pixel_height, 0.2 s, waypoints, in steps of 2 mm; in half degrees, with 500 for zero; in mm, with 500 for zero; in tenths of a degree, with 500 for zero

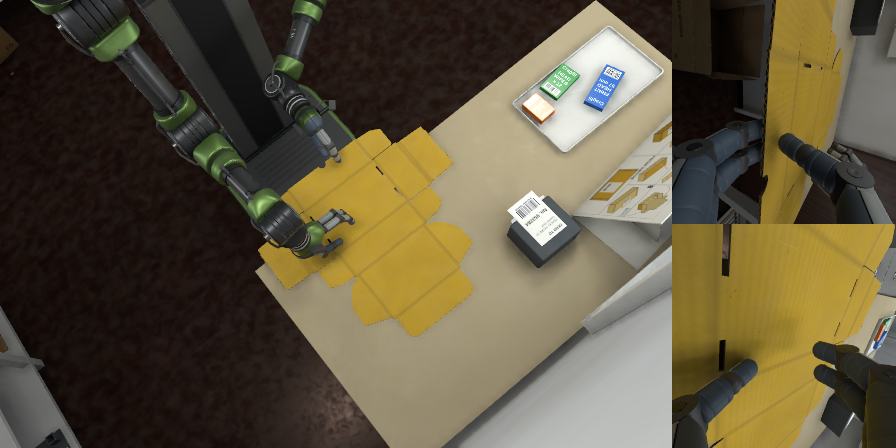R -195 1474 465, 59 71 38, 40 -67 63, 49, tips 0 -32 145, 12 34 146, -12 34 147. L -211 1483 667, 52 50 -69, 30 -86 -40, 7, tips 0 4 143, 12 -20 146, -12 -20 146. Base. Camera 2334, -13 94 31, 99 14 0

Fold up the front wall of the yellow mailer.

R341231427501500500523t500477501i500500499m500500499 L336157426500500500493t500485491i500518495m500517494 B501500500
